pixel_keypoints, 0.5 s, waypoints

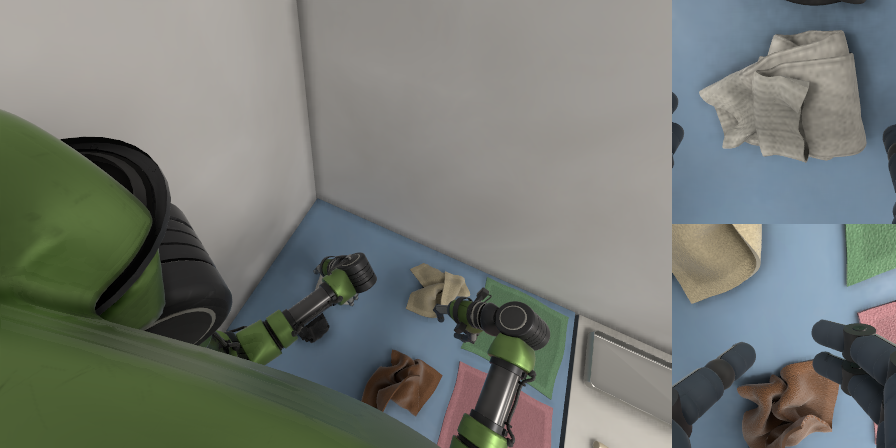R 309 272 789, 0 50 87, 78 54 -31, 36, tips 0 -27 145, 12 26 147, -12 26 147. L -4 191 915, 0 50 86, -78 -54 31, 126, tips 0 75 145, 12 -74 146, -12 -74 146. Base. Head 29 60. Camera 1757, 0 -50 -86

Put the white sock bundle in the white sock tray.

R630634500605640498621658502t500500500i500500500m500500500 L497579555t500500500i500500500m500500500 B500500500
